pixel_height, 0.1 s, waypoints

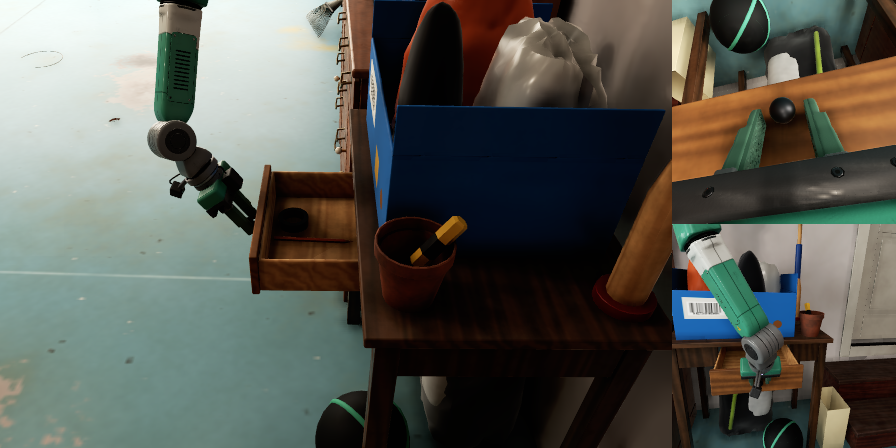R -155 688 888, 58 81 0, -1 0 100, 40. Base. Camera 729, 1 61 79, 100 -2 0

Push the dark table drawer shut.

R272220041501500500501 B500500500
